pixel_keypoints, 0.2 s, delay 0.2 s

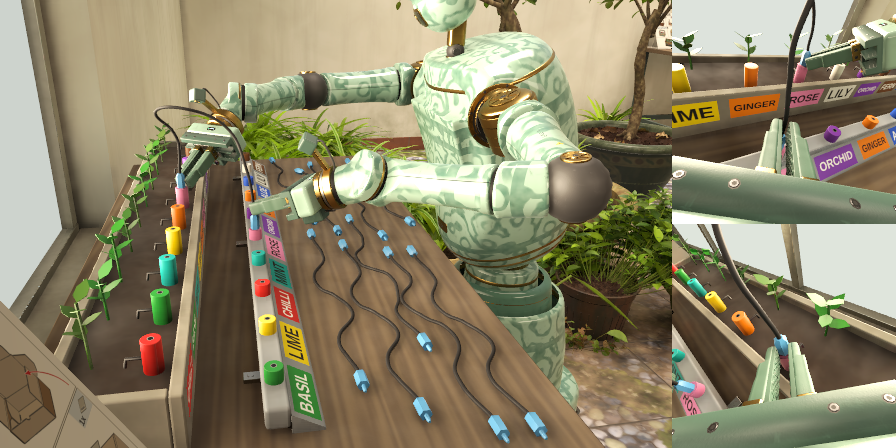R -271 -82 1070, -41 77 -50, -87 -17 46, 12. L -129 -29 992, -89 20 41, 34 -33 88, 7. Base. Camera 437, 1 -93 -37

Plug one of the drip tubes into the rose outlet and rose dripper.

R384360499355427500347425495 L485459506429482509421490505 B500500500
